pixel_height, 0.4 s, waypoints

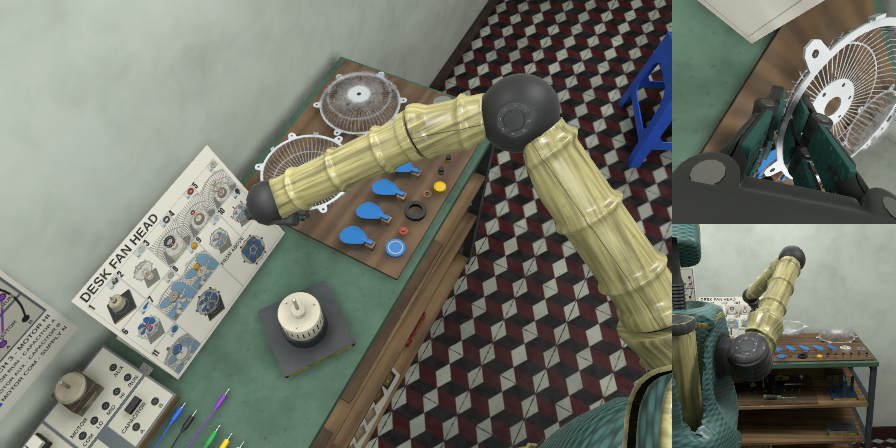R -204 1090 706, 8 87 48, 15 -49 86, 11. Base. Camera 1201, -9 85 52, 99 11 0

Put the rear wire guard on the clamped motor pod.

R284246192500540500489 B500500500
